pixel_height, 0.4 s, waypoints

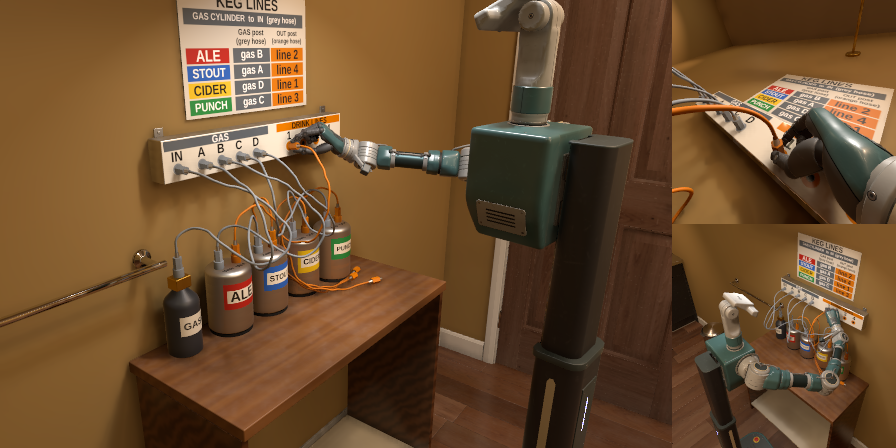R -110 274 1504, -96 24 -15, -18 -93 -33, 3, tips 21 35 123, 16 61 125, 7 46 62, -10 43 55, -22 42 50. Base. Camera 727, 0 32 95, 100 -1 0

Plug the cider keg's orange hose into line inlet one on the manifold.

R293145450514502487497t500537480i508464479m500500500r500500500l501499501
